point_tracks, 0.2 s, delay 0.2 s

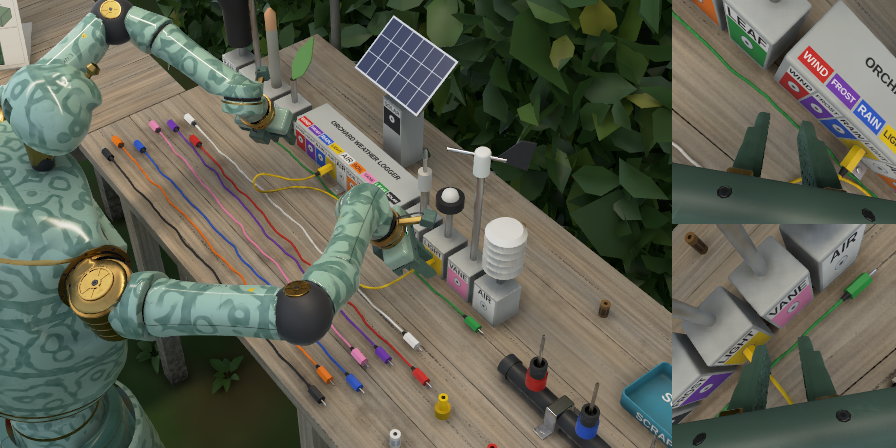R 164 72 1843, 58 46 67, 11 78 -62, 27. L -109 -179 2108, 32 29 90, 90 20 -39, 27. Base. Camera 2279, -3 -71 -71
0: (389.8, 232.6, 1.762)
1: (423.6, 252.4, 1.858)
2: (427.8, 273.3, 1.828)
10: (259.7, 114.1, 2.000)
11: (292.4, 138.3, 2.099)
12: (272.3, 134.5, 2.117)
base: (0.000, 0.000, 0.000)

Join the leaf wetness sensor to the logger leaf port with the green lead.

0: (391.2, 236.6, 1.760)
1: (432.9, 259.1, 1.843)
2: (429.8, 281.4, 1.817)
10: (250.0, 104.3, 2.024)
11: (278.5, 123.8, 2.131)
12: (256.9, 125.0, 2.142)
